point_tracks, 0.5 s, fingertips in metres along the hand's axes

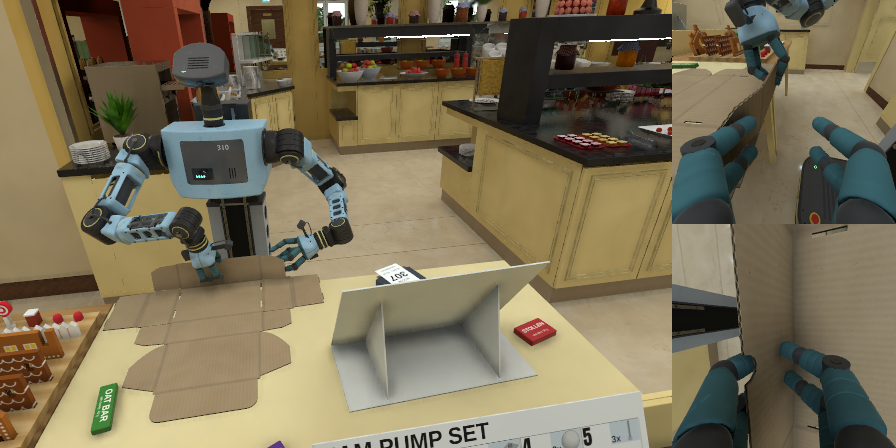R -363 154 1209, 13 71 70, 16 68 -72, 0, tips 18 -11 130, 19 3 129, -19 7 130, -19 -8 129. L -184 111 1272, -91 41 -8, -26 -41 87, 57, tips 19 37 131, 19 -36 131, -19 -38 131, -19 37 131. Base. Camera 1491, -3 -90 -44
0: (199.2, 248.0, 1.126)
1: (214.2, 271.9, 1.216)
2: (213.8, 277.1, 1.202)
3 thumb: (0.018, -0.011, 0.130)
4 index: (0.019, 0.003, 0.129)
5 middle: (-0.019, 0.007, 0.130)
6 ring: (-0.019, -0.008, 0.129)
10: (311.5, 242.7, 1.282)
11: (275.0, 252.5, 1.305)
12: (278.4, 264.4, 1.238)
13 thumb: (0.019, 0.037, 0.131)
14 index: (0.019, -0.036, 0.131)
15 middle: (-0.019, -0.038, 0.131)
16 ring: (-0.019, 0.037, 0.131)
base: (0.000, 0.000, 0.000)

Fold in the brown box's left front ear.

0: (199.3, 248.7, 1.126)
1: (214.2, 272.3, 1.217)
2: (213.9, 277.5, 1.203)
3 thumb: (0.018, 0.007, 0.120)
4 index: (0.019, -0.021, 0.113)
5 middle: (-0.019, -0.025, 0.107)
6 ring: (-0.019, 0.020, 0.112)
10: (293.5, 249.2, 1.225)
11: (255.7, 259.6, 1.249)
12: (258.4, 272.7, 1.180)
13 thumb: (0.018, 0.037, 0.131)
14 index: (0.019, -0.039, 0.132)
15 middle: (-0.019, -0.037, 0.131)
16 ring: (-0.019, 0.038, 0.131)
